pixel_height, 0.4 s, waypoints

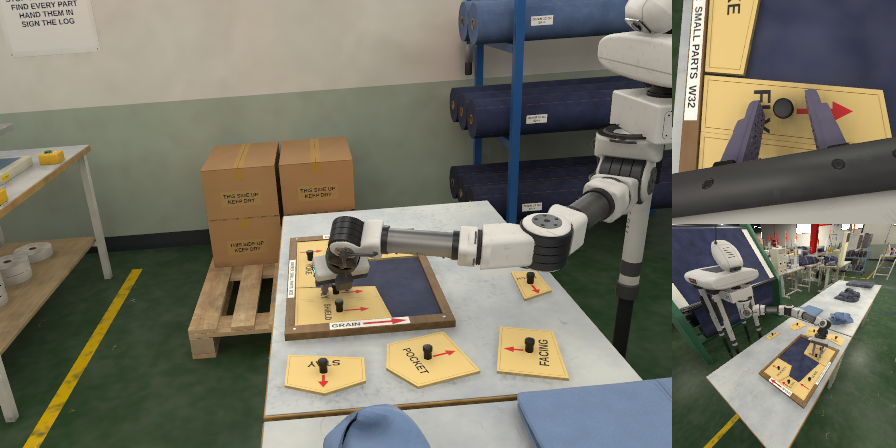R -41 617 1209, -15 78 61, 97 0 24, 40. Base. Camera 647, -2 36 93, 100 7 0

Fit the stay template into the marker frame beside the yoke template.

R333276074500486500500 B500500500
